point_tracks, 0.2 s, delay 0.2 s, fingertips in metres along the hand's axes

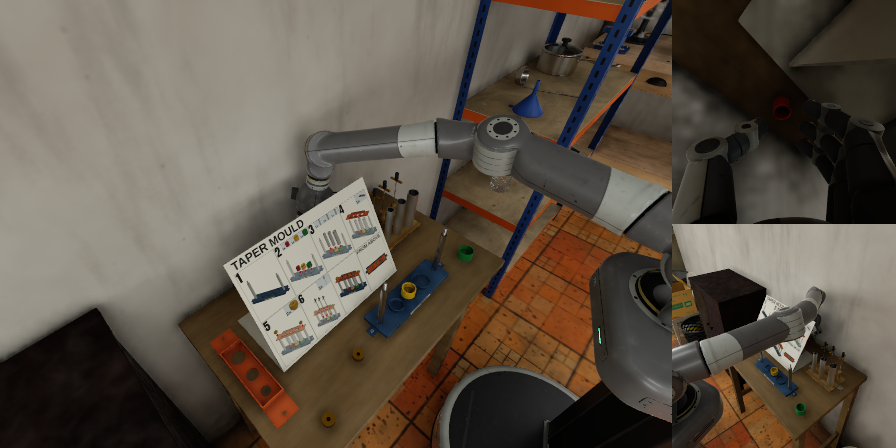R -77 29 1040, -16 76 63, -2 63 -77, 44, tips 0 -35 176, 30 32 178, 0 32 178, -30 32 178. Base. Camera 822, -1 -72 -69
0: (313.8, 200.2, 0.964)
1: (309.5, 225.9, 1.064)
2: (307.8, 240.2, 1.015)
3 thumb: (0.000, -0.035, 0.176)
4 index: (0.030, 0.032, 0.178)
5 middle: (0.000, 0.032, 0.178)
6 ring: (-0.030, 0.032, 0.178)
base: (0.000, 0.000, 0.000)

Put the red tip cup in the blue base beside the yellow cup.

0: (313.7, 202.2, 0.969)
1: (309.5, 227.6, 1.069)
2: (307.8, 241.9, 1.020)
4 index: (0.030, 0.033, 0.178)
5 middle: (0.000, 0.033, 0.178)
6 ring: (-0.030, 0.032, 0.179)
